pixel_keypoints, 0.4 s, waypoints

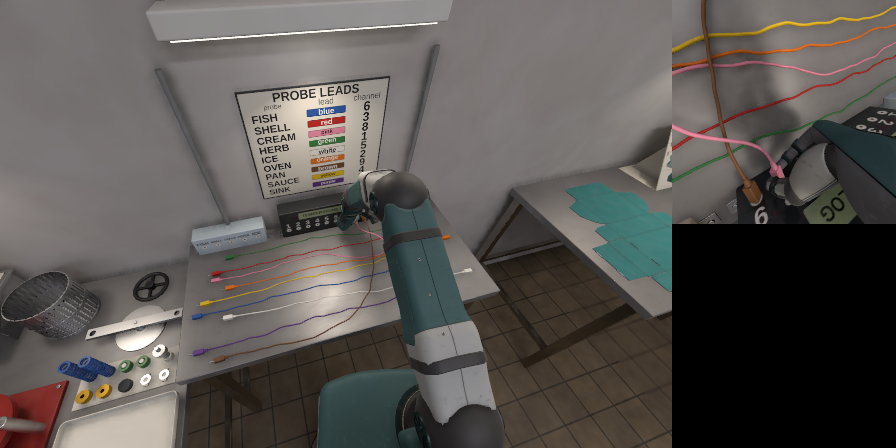R 72 -15 1044, 42 -9 90, -70 61 38, 7, tips 17 32 124, 16 62 126, 7 45 63. Base. Head 0 48. Camera 1661, 0 -67 -74

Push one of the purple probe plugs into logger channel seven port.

R504497488521489487513498491t499495500i499506500m499498507 B500500500 E500499
